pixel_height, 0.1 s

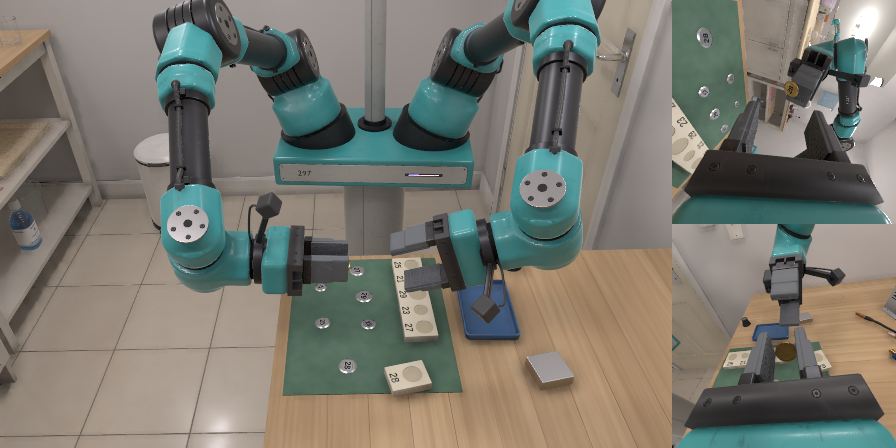R -13 517 613, 100 7 1, 1 -6 -100, 27. L 80 518 607, -95 31 9, -31 -95 3, 58. Camera 692, -2 60 80, 100 3 0

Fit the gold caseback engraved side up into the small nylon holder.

R343256181503505482496 L393261173501500517496
